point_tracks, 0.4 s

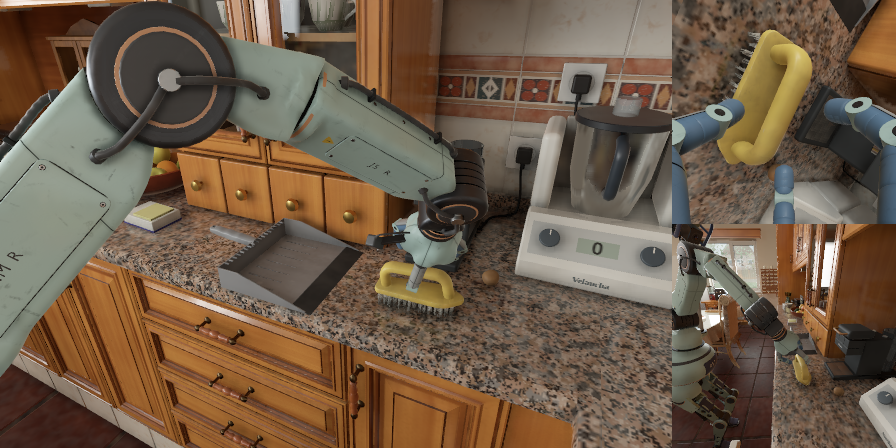R 147 67 750, 0 44 90, 38 -83 41, 72, tips 0 -44 147, 38 22 146, -38 22 147. Camera 1418, -4 -89 -46
0: (432.4, 232.1, 0.643)
1: (410.7, 284.3, 0.731)
2: (426.3, 238.9, 0.769)
3: (0.000, -0.044, 0.147)
4: (0.038, 0.022, 0.146)
5: (-0.038, 0.022, 0.147)

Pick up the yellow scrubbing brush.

0: (427.5, 240.2, 0.667)
1: (406.9, 289.9, 0.755)
2: (421.8, 245.4, 0.793)
4: (0.039, 0.023, 0.147)
5: (-0.039, 0.022, 0.146)
